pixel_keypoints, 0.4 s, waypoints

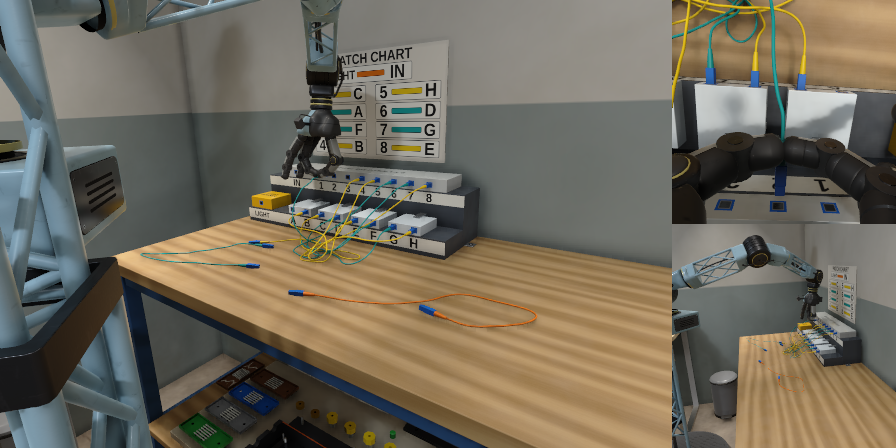R -49 -133 1149, -5 98 21, -80 -17 58, 0, tips 0 -12 160, 30 95 176, 0 8 162, -30 94 176. Base. Camera 347, -4 -96 -28

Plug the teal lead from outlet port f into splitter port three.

R498364476497431479492430479t500520485i500500500m500470476r500500500 B500500500
